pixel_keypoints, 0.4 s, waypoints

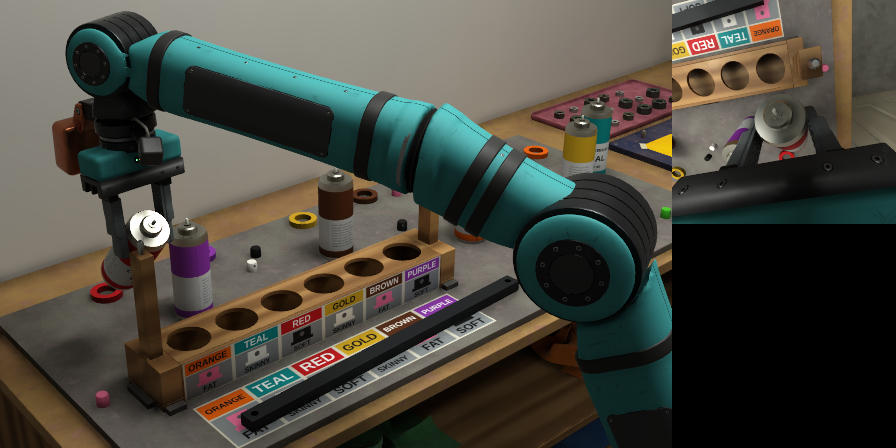R -229 18 1211, 7 92 38, -75 30 -59, 51. Base. Camera 738, -1 -90 -44

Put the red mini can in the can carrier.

R359312518395456491344465514 B500500500
